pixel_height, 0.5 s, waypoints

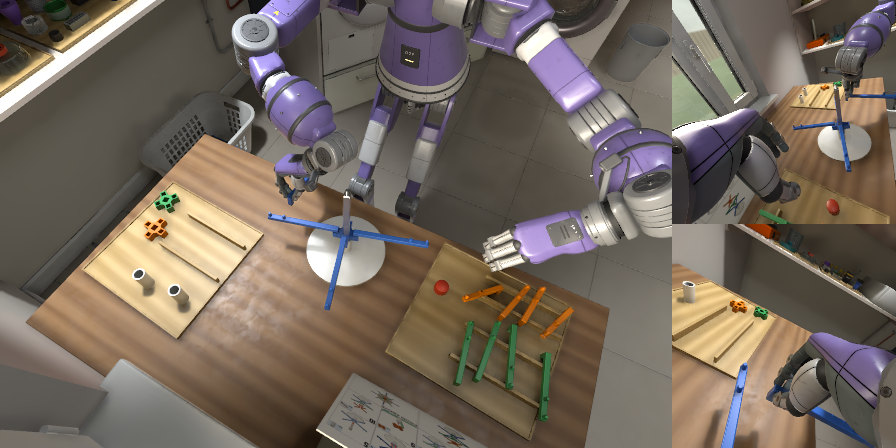R -120 775 550, -9 99 -8, -83 -3 56, 7, tips 15 34 124, 23 56 126, 6 57 125, -10 43 55. L 290 601 309, -17 96 21, 96 11 27, 45, tips 15 -17 124, 21 -77 125, 4 -77 125, -12 -78 122. Base. Camera 918, -1 86 51, 100 1 0

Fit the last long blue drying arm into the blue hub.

R339203160500470501493t504526489i499486494m499489494r500500500 L505246318500500500501t500500500i500500500m500500500r500500500 B500500500
